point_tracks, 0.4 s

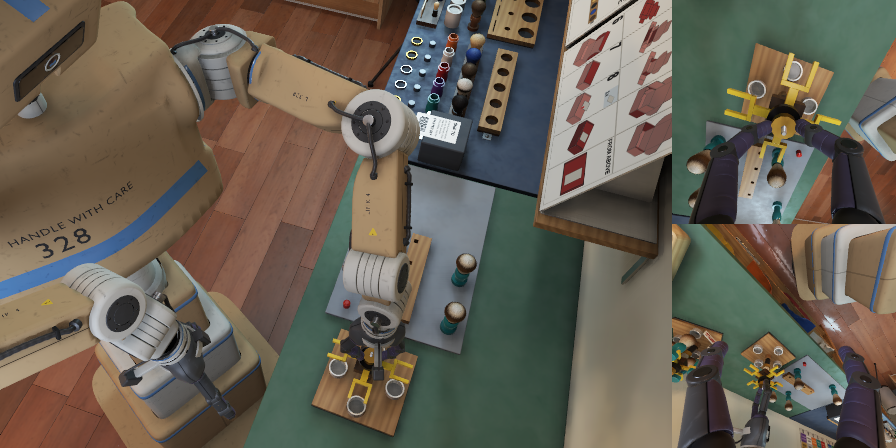R -197 228 893, 17 45 88, -46 -75 48, 126, tips 0 -74 146, 0 74 147. L 64 238 1033, -3 54 84, -100 -1 -3, 23, tips 0 20 145, 0 -20 146. Base. Camera 1151, 2 -54 -84
0: (178.3, 348.3, 0.788)
1: (226.8, 410.2, 0.858)
2: (194.2, 328.8, 0.928)
3: (0.000, -0.074, 0.146)
4: (0.000, 0.074, 0.147)
10: (376.6, 328.3, 0.933)
11: (358.7, 353.8, 1.033)
12: (382.2, 353.9, 1.034)
13: (0.000, 0.020, 0.145)
14: (0.000, -0.020, 0.146)
base: (0.000, 0.000, 0.000)

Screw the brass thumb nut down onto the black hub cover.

0: (178.3, 348.1, 0.788)
1: (226.9, 410.0, 0.858)
2: (194.2, 328.6, 0.928)
10: (375.8, 327.9, 0.933)
11: (357.9, 354.2, 1.032)
12: (382.3, 353.6, 1.034)
13: (0.000, 0.021, 0.146)
14: (0.000, -0.021, 0.146)
